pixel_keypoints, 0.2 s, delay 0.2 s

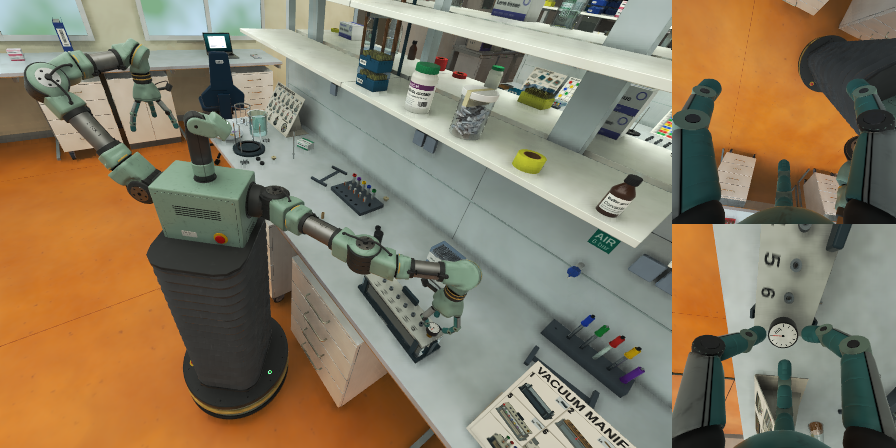R 324 317 979, -11 76 64, 97 -5 22, 47, tips 0 -32 146, 27 15 146, -27 17 146. L -706 -396 1184, -11 76 64, 99 14 0, 142, tips 0 82 147, 71 -41 147, -71 -41 147. Base. Camera 1903, 11 -76 -64

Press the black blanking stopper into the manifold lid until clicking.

R602578554583615549597608553t500502500i497498499m503497499 B500500500
